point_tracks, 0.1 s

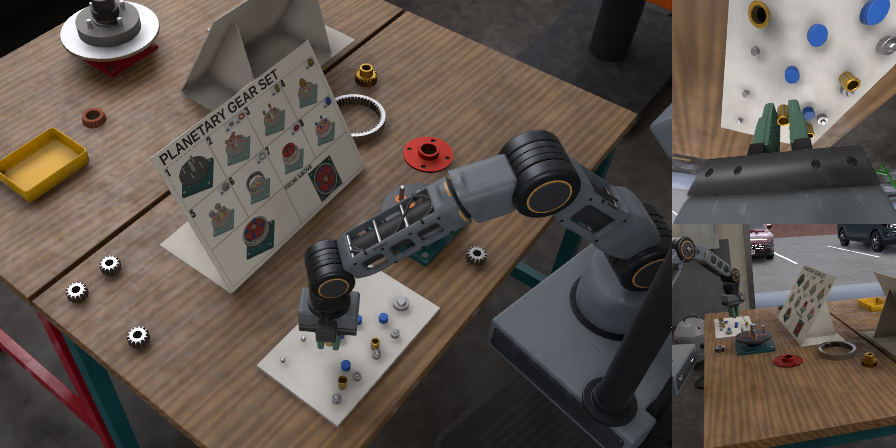R -12 192 1334, -1 65 76, 99 8 -6, 15. Base. Camera 1189, 0 -65 -76
0: (328.2, 294.9, 1.243)
1: (318.2, 334.8, 1.335)
2: (338.3, 336.6, 1.333)
base: (0.000, 0.000, 0.000)

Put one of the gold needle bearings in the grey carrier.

0: (341.8, 269.2, 1.250)
1: (333.3, 310.8, 1.343)
2: (349.6, 312.3, 1.341)
